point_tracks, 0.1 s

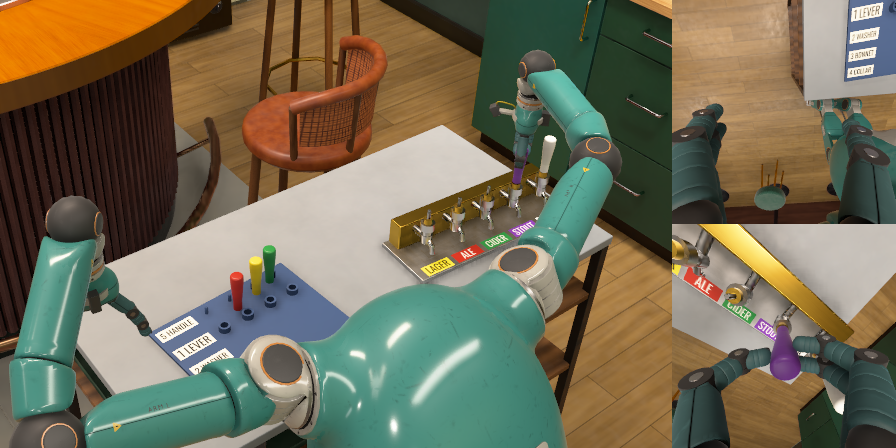R 408 -143 2075, -2 76 65, 25 -62 74, 21, tips 0 -20 129, 12 17 131, -12 18 131. L -359 181 1408, -3 78 62, 87 -29 40, 126, tips 0 75 145, 12 -74 147, -12 -74 147. Base. Camera 1335, 4 -78 -62
0: (527.4, 113.2, 1.998)
1: (518.1, 163.8, 2.060)
2: (520.0, 153.3, 2.091)
3: (0.000, -0.020, 0.129)
4: (0.012, 0.017, 0.131)
5: (-0.012, 0.018, 0.131)
10: (85.2, 284.3, 1.334)
11: (142.5, 327.3, 1.438)
12: (48.2, 360.6, 1.379)
13: (0.000, 0.075, 0.145)
14: (0.012, -0.074, 0.147)
15: (-0.012, -0.074, 0.147)
base: (0.000, 0.000, 0.000)

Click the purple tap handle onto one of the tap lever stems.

0: (526.0, 121.0, 2.014)
1: (516.3, 172.5, 2.072)
2: (518.5, 160.5, 2.108)
3: (0.000, -0.024, 0.129)
4: (0.012, 0.022, 0.131)
5: (-0.012, 0.022, 0.131)
10: (85.6, 283.7, 1.334)
11: (142.8, 326.8, 1.438)
12: (48.5, 360.1, 1.379)
